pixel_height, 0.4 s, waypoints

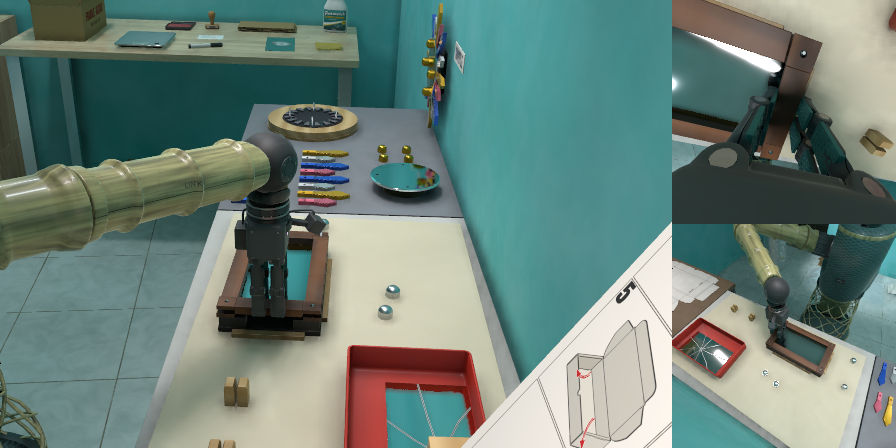R -83 621 962, 1 100 0, -4 0 -100, 27. Base. Camera 694, 2 45 89, 100 -3 0

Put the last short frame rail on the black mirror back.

R268302065500500500495 B500500500
